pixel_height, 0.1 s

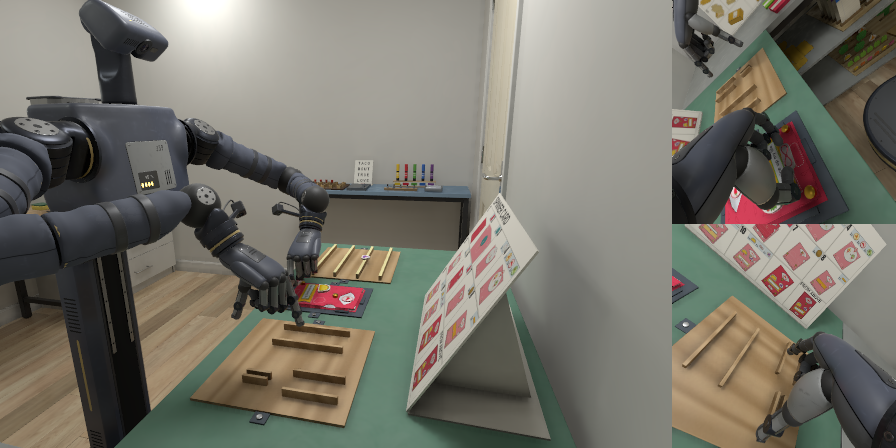R -123 320 622, 0 100 0, 97 0 -24, 72, tips 15 -12 123, 15 105 124, 6 44 74, -10 40 66, -21 39 60. L -98 385 919, 0 100 0, 25 0 97, 18, tips 17 -24 107, 17 -69 108, 6 -44 64, -10 -43 57, -22 -42 52. Camera 412, 0 24 97, 100 2 0

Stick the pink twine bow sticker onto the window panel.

R267315092t500500500i500500500m501499500r500500500l500500500 L296287020500500500485t500497499i501504499m500500500r500500500l500500500
